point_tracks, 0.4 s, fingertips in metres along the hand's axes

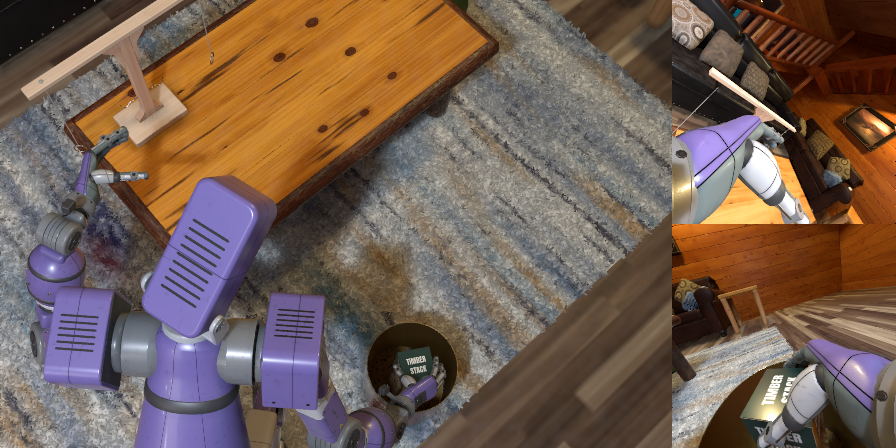R 214 374 2123, -8 -45 89, 99 -16 0, 92, tips 17 -8 124, 21 100 126, 4 100 126, -13 100 122. L -424 -146 1669, 88 -38 28, 47 81 -37, 96, tips 15 12 123, 21 -106 124, 4 -106 125, -13 -107 122. Camera 2392, 2 -39 -92
0: (424.0, 393.3, 2.016)
1: (395.1, 367.8, 2.123)
2: (437.0, 361.1, 2.123)
3 thumb: (0.017, -0.008, 0.124)
4 index: (0.021, 0.100, 0.126)
5 middle: (0.004, 0.100, 0.126)
6 ring: (-0.013, 0.100, 0.122)
10: (75.2, 173.8, 1.635)
11: (141.8, 174.7, 1.648)
12: (121.0, 131.5, 1.691)
13 thumb: (0.015, 0.012, 0.123)
14 index: (0.021, -0.106, 0.124)
15 middle: (0.004, -0.106, 0.125)
16 ring: (-0.013, -0.107, 0.122)

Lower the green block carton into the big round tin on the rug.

0: (427.9, 396.2, 1.962)
1: (397.3, 370.0, 2.069)
2: (441.8, 363.0, 2.070)
3 thumb: (0.015, -0.013, 0.123)
4 index: (0.021, 0.106, 0.124)
5 middle: (0.004, 0.106, 0.125)
6 ring: (-0.013, 0.107, 0.122)
10: (75.2, 173.8, 1.635)
11: (141.9, 174.7, 1.648)
12: (121.0, 131.4, 1.690)
